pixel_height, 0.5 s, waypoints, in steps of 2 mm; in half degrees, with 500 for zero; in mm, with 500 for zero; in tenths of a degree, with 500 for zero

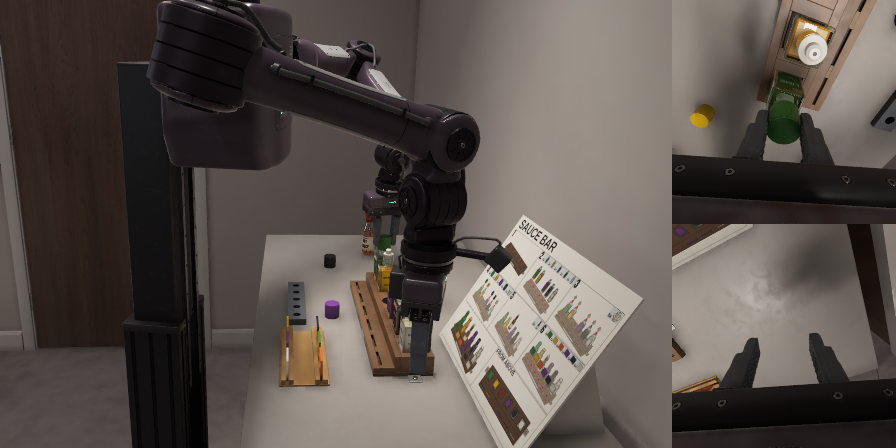R 121 375 705, 0 100 0, -25 0 -97, 50. L 128 425 1361, -3 99 13, -96 1 -29, 31. Base. Camera 1432, 1 27 96, 100 -3 0

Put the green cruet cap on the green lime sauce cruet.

R420352529500500500500 L383240502500608500510 B500500500
